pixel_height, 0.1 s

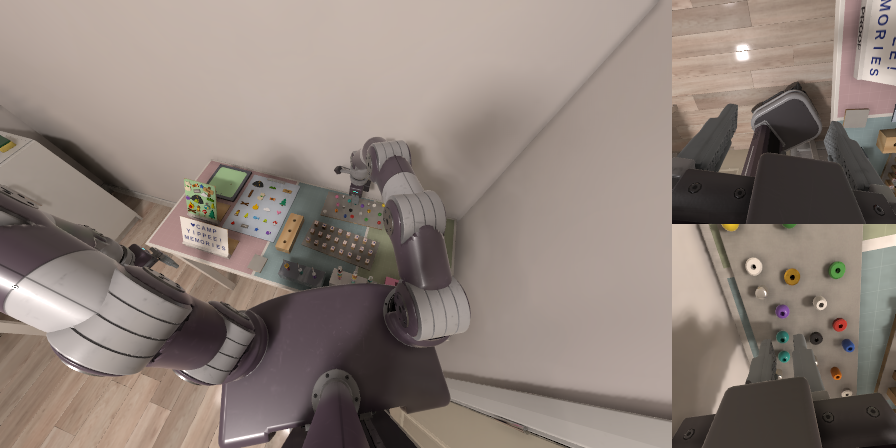R 88 806 580, 1 100 1, -28 1 -96, 21. L -487 626 182, -1 100 0, 56 0 83, 94. Base. Camera 860, 0 87 49, 100 0 0

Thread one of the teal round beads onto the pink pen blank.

R355198051500500500500 L155278235 B500500500
